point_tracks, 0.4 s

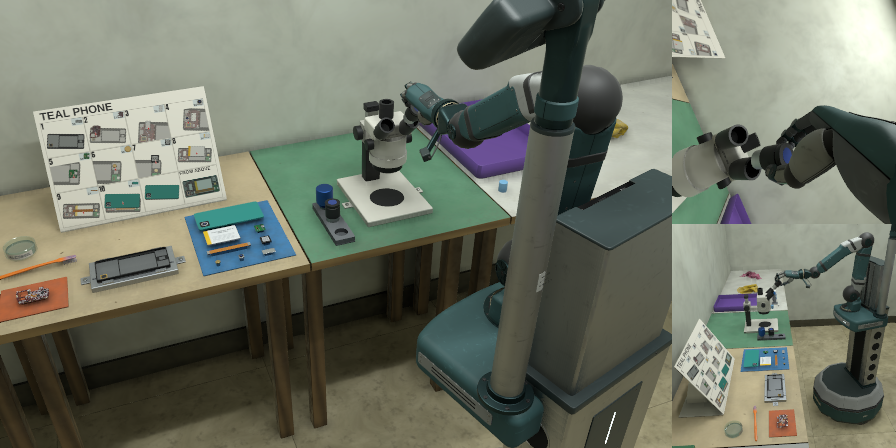R 180 -256 1519, 0 6 100, -55 -83 5, 30, tips 15 24 124, 21 69 125, 4 69 125. Base. Camera 947, -2 -83 -56
0: (421.8, 95.5, 1.399)
1: (421.1, 118.3, 1.517)
2: (408.6, 99.8, 1.520)
3: (0.015, 0.024, 0.124)
4: (0.021, 0.069, 0.125)
5: (0.004, 0.069, 0.125)
base: (0.000, 0.000, 0.000)

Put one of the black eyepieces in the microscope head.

0: (426.3, 98.7, 1.405)
1: (424.2, 117.1, 1.525)
2: (415.6, 104.0, 1.526)
3: (0.016, 0.039, 0.120)
4: (0.021, 0.060, 0.123)
5: (0.005, 0.063, 0.123)
